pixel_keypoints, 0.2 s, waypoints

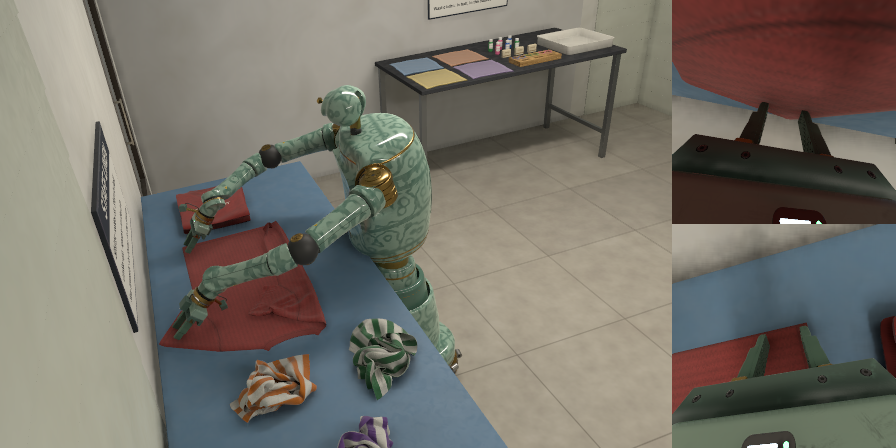R -560 85 2224, -52 81 27, -31 -47 82, 44. L -489 329 1817, -61 77 20, 31 46 -83, 43. Base. Camera 1986, -9 -85 -51

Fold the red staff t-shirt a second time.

R366494500353539500351527500 L364616501344668501342649501 B500500500
